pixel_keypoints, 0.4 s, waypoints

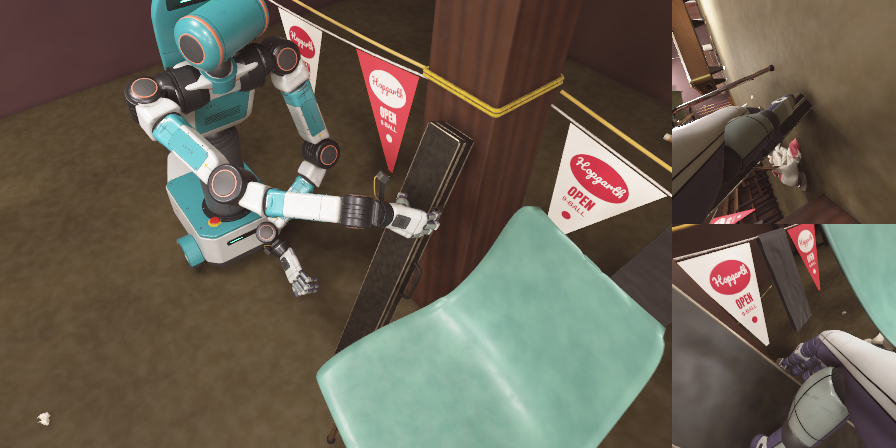R 213 -44 1358, 37 -30 88, 84 51 -18, 80, tips 15 0 122, 21 95 121, 4 95 123, -12 96 120, -28 95 102. L -70 183 1787, 86 31 41, 3 -82 57, 0, tips 65 -96 80, 24 -89 109, 5 -93 116, -14 -87 111, -33 -77 96. Camera 1583, -3 -70 -72

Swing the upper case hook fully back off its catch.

R580474492571449497604475498t500500500i500500500m500500500r500501500l500500500 L446566500t499499500i500500500r500499500
